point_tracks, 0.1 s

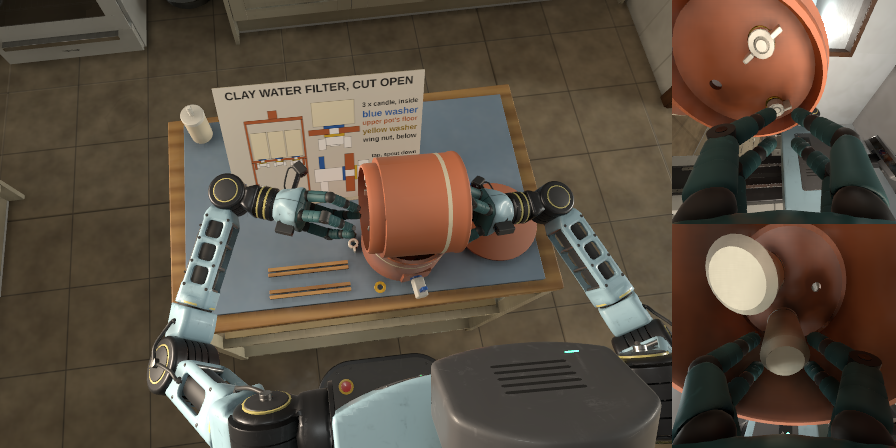R 183 -8 899, -97 14 -19, -4 69 72, 48, tips 19 -32 131, 19 32 131, -19 32 131, -19 -32 131. L 24 -6 877, 97 21 -15, -7 -35 -94, 15, tips 19 15 131, 19 -16 131, -19 -16 131, -19 16 131. Base. Camera 1941, 0 -32 -95
0: (498.8, 209.4, 0.922)
1: (441.4, 204.9, 0.874)
2: (434.1, 231.4, 0.924)
3: (0.019, -0.032, 0.131)
4: (0.019, 0.032, 0.131)
5: (-0.019, 0.032, 0.131)
6: (-0.019, -0.032, 0.131)
10: (283.2, 205.9, 0.894)
11: (348.5, 216.1, 0.861)
12: (349.3, 223.1, 0.893)
13: (0.019, 0.015, 0.131)
14: (0.019, -0.016, 0.131)
15: (-0.019, -0.016, 0.131)
16: (-0.019, 0.016, 0.131)
base: (0.000, 0.000, 0.000)

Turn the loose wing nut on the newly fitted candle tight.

0: (496.7, 204.1, 0.925)
1: (440.8, 201.7, 0.873)
2: (435.6, 231.5, 0.916)
3: (0.018, -0.033, 0.131)
5: (-0.019, 0.033, 0.132)
6: (-0.019, -0.033, 0.131)
10: (280.1, 223.7, 0.880)
11: (349.2, 222.9, 0.864)
12: (348.6, 223.3, 0.897)
14: (0.019, -0.015, 0.131)
15: (-0.019, -0.015, 0.131)
